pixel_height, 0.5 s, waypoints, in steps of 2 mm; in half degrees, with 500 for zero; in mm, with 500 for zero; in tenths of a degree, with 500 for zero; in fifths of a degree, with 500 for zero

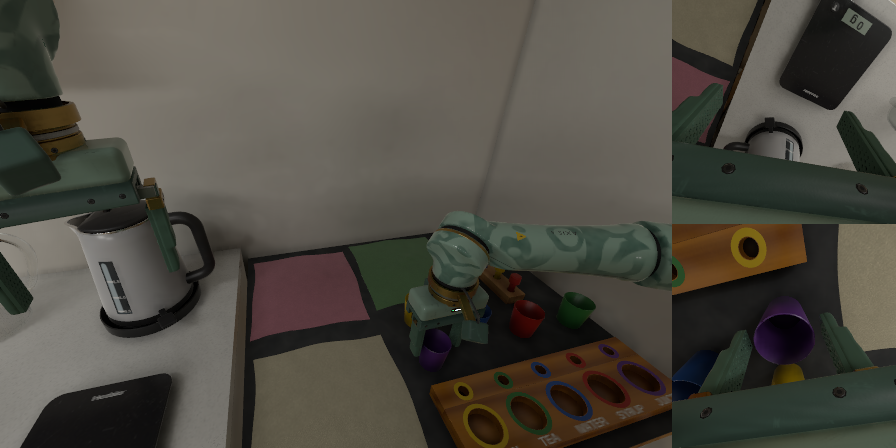R 174 427 326, 0 100 1, -97 1 -24, 66. L -226 179 211, 0 100 0, -88 0 -47, 110. Base. Head -28 30. Camera 1362, 0 50 87, 100 0 0

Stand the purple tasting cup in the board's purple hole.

R434342467500500500496 L099275592 B500500500
